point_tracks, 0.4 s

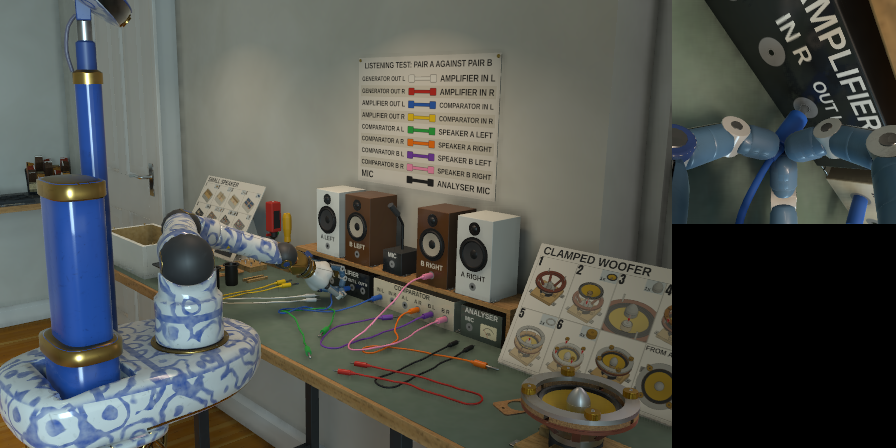R 19 196 2101, 65 43 63, 76 -30 -58, 6, tips 0 -12 132, 8 5 131, -10 5 132. Base. Camera 642, 0 -98 -20
0: (314.6, 272.7, 2.026)
1: (337.9, 289.1, 2.109)
2: (344.5, 286.9, 2.093)
3: (0.000, -0.012, 0.132)
4: (0.008, 0.005, 0.131)
5: (-0.010, 0.005, 0.132)
base: (0.000, 0.000, 0.000)

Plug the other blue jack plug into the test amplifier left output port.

0: (318.7, 271.7, 2.035)
1: (342.5, 287.8, 2.116)
2: (347.5, 286.1, 2.105)
3: (0.000, -0.010, 0.131)
4: (0.007, 0.004, 0.131)
5: (-0.005, 0.003, 0.129)
